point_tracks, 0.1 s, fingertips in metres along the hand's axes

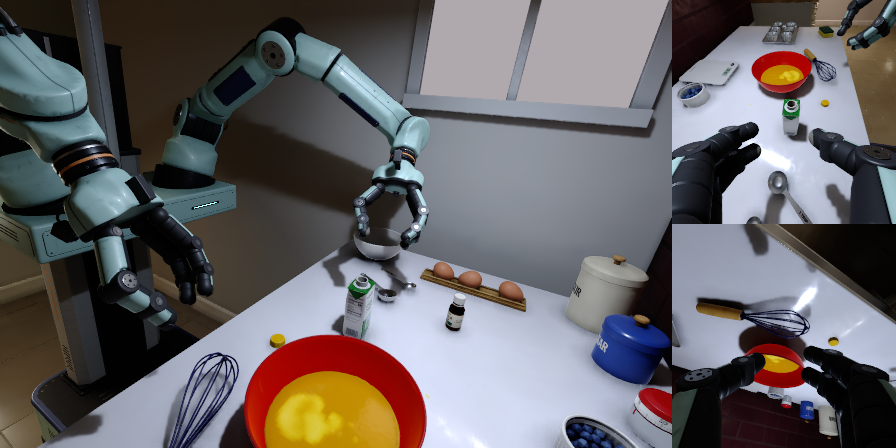R -203 96 415, 48 86 17, 7 -23 97, 48, tips 0 -36 177, 15 35 178, -15 34 178. L 103 17 664, -27 85 -45, -95 -18 24, 64, tips 0 44 176, 15 -42 178, -15 -42 178. Camera 407, 9 -94 -34
0: (122.4, 217.1, 0.395)
1: (162.3, 310.1, 0.383)
2: (191.0, 286.0, 0.448)
3 thumb: (0.000, -0.036, 0.177)
4 index: (0.015, 0.035, 0.178)
5 middle: (-0.015, 0.034, 0.178)
10: (395.6, 184.9, 0.718)
11: (364.9, 227.6, 0.674)
12: (405.0, 235.1, 0.654)
13 thumb: (0.000, 0.044, 0.176)
14 index: (0.015, -0.042, 0.178)
15 middle: (-0.015, -0.042, 0.178)

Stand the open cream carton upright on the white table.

done
